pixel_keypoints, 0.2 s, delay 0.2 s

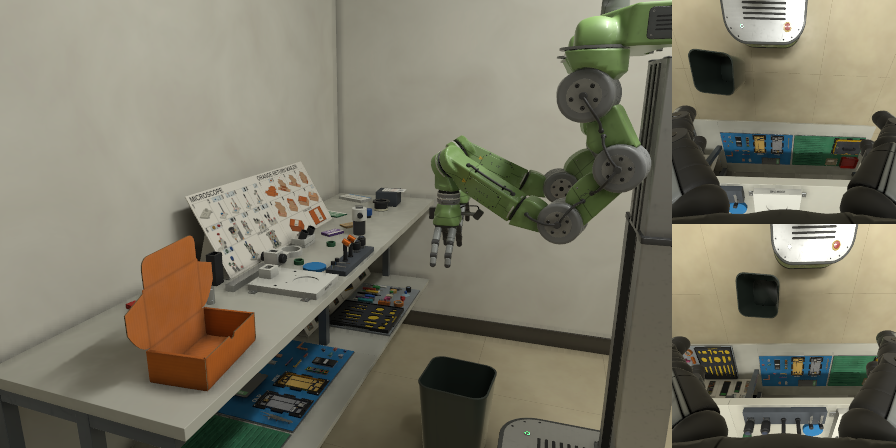R 385 20 1683, 2 97 25, -36 24 -90, 126, tips 18 -101 127, 18 100 130, -18 100 130, -18 -99 131. L 298 88 1425, 2 97 25, -36 24 -90, 126, tips 19 97 130, 18 -97 132, -18 -96 132, -18 96 132. Base. Camera 596, -2 -97 -25

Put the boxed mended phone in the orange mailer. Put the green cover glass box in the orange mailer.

R621453500622500500615517500t500500500i500502498m500502498r500498498 L610483500604560500613536500t500500500i500500500m500499500r500500500 B450445492
